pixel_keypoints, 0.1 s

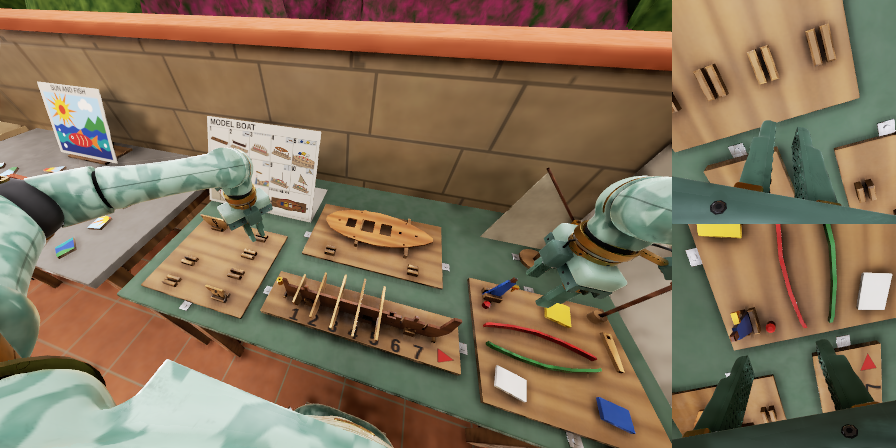R 397 121 435, 0 68 74, -28 71 -65, 55. L -217 28 611, 0 69 73, 74 -49 46, 16. Base. Head 17 47. Camera 571, 0 -68 -73

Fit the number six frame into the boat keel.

R753536500 L392451538412496535401507532 B500500500
